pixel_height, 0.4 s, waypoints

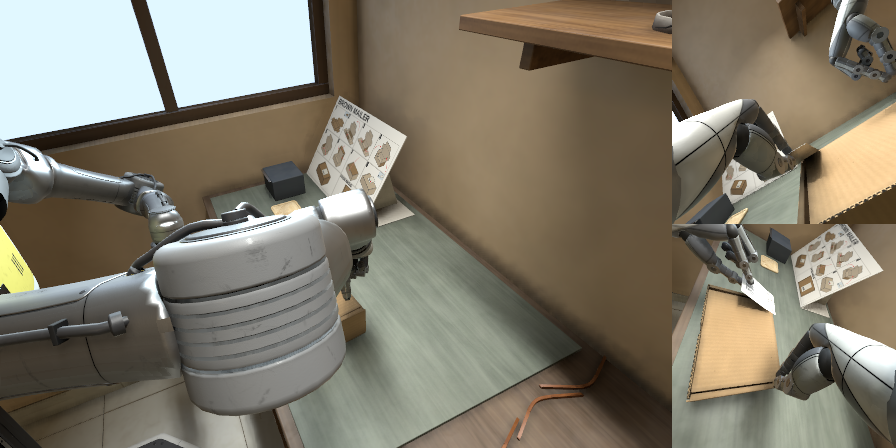R -10 546 549, -1 99 -17, 9 17 98, 0, tips 17 42 134, 19 55 135, 7 47 74, -11 44 66. L -159 558 710, 65 67 35, -59 74 -32, 0, tips 16 -37 134, 18 -55 135, 7 -47 80, -11 -44 71. Base. Camera 690, -3 58 82, 100 6 0

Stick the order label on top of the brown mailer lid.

R352294147499500500500t501503499i501497499m500500500r500500500 L282238176509497484500t501487496i502511494m500500494r500500495 B500500500
